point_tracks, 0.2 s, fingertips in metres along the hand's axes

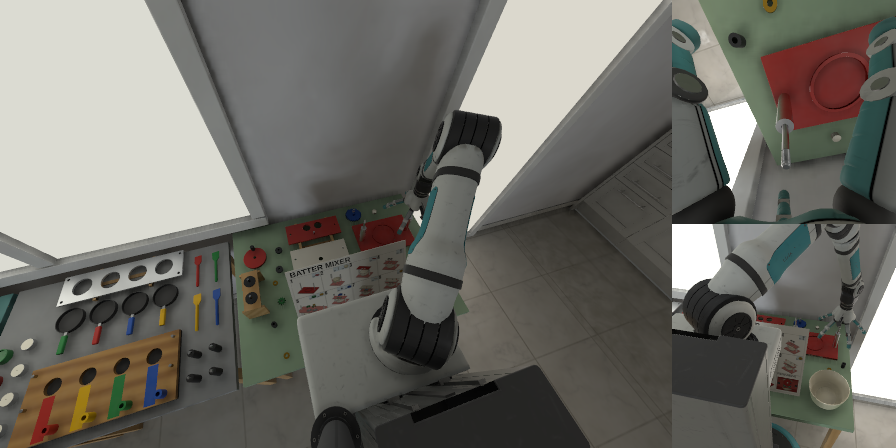R 329 -38 1073, 0 56 83, -60 -66 45, 158, tips 0 -116 129, 112 -37 129, 69 96 129, -69 95 129, -112 -36 129. Base. Camera 1794, 0 -56 -83
0: (417.7, 196.6, 0.973)
1: (425.5, 228.0, 1.033)
2: (395.6, 201.6, 1.113)
3 thumb: (0.000, -0.116, 0.129)
4 index: (0.112, -0.037, 0.129)
5 middle: (0.069, 0.096, 0.129)
6 ring: (-0.069, 0.095, 0.129)
7 little: (-0.112, -0.036, 0.129)
base: (0.000, 0.000, 0.000)

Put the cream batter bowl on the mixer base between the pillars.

3 thumb: (0.000, -0.117, 0.127)
4 index: (0.113, -0.037, 0.129)
5 middle: (0.070, 0.096, 0.129)
6 ring: (-0.070, 0.096, 0.128)
7 little: (-0.113, -0.037, 0.128)
